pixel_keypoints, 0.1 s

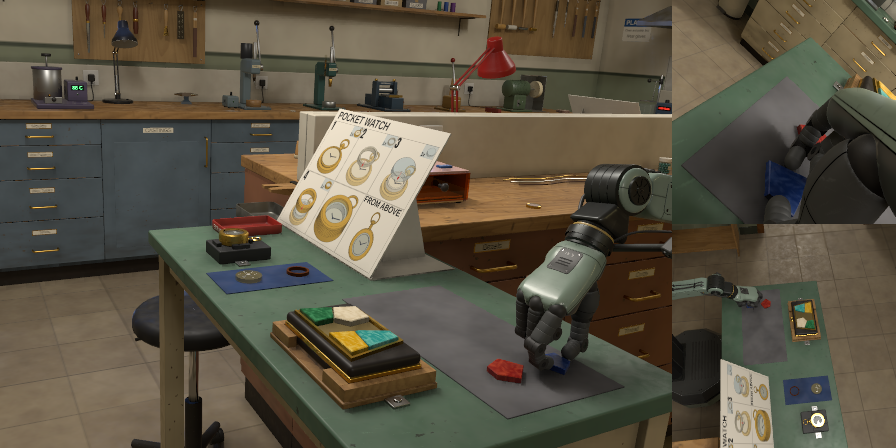R 297 191 917, -6 96 26, -79 11 -61, 17, tips 23 30 129, 23 80 131, 8 53 78, -13 49 70. Base. Camera 404, 6 -97 -26

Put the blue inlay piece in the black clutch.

R729585500720705495710711505t500505498i501493498m500501498r500501498 B500500500
